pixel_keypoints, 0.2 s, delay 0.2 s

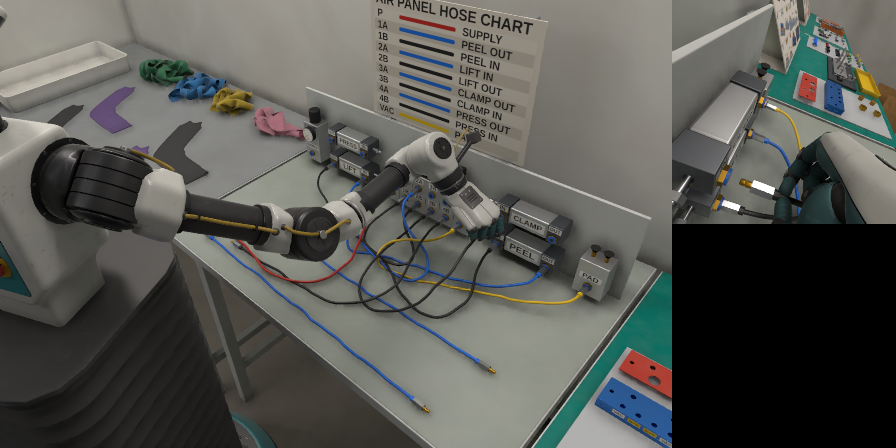R 318 22 1125, 28 63 72, 61 46 -64, 0, tips 17 36 106, 19 52 108, 7 45 62, -10 43 55, -22 42 51. Base. Camera 854, -7 -77 -63

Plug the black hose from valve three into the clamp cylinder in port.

R643459500643511500651517500t502513493i503488492m500501500r500500500l500500500 B500500500
